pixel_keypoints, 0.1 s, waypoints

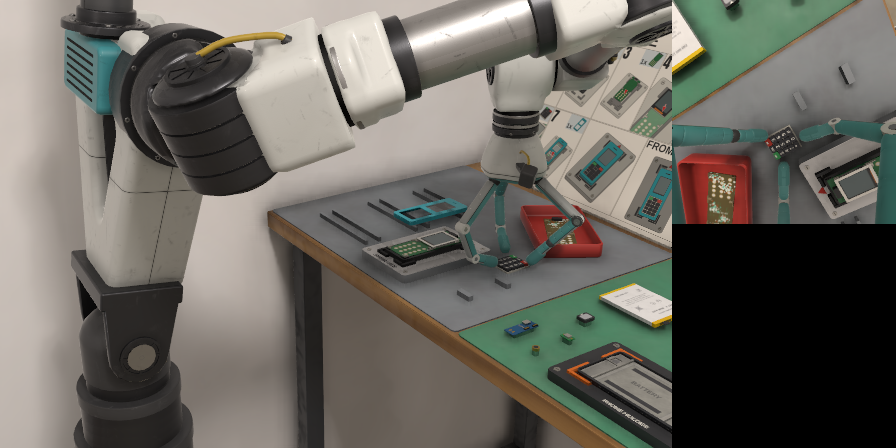R 239 69 1241, 3 93 37, -88 -15 45, 46, tips 0 -30 167, 25 14 167, -26 14 167. Camera 537, -1 -92 -39

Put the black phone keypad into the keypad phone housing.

R673457502690584503649573501t500500500i500500500m500500500
